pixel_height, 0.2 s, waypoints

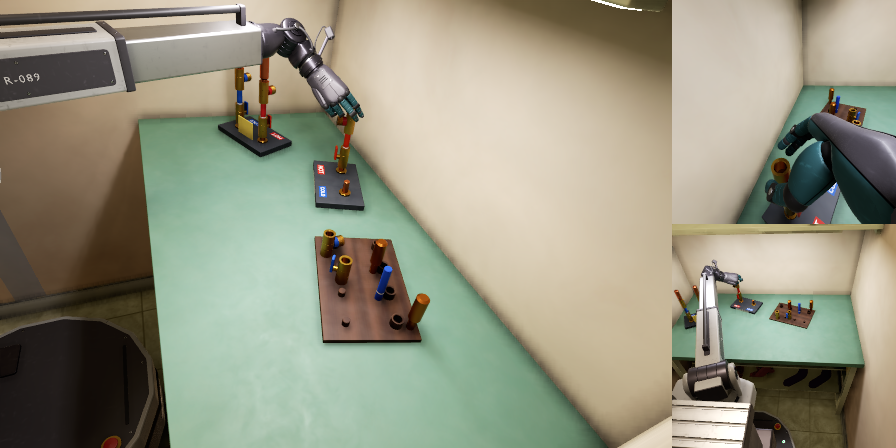R 103 393 940, 62 72 31, 41 4 -91, 44, tips 15 18 122, 23 77 123, 7 77 122, -8 31 78, -18 32 69. Base. Camera 605, 10 64 76, 99 -15 0

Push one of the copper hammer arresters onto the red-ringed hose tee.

R355106233500500500499t500501500i500500500m500499500r500500500l500500501 B500500500
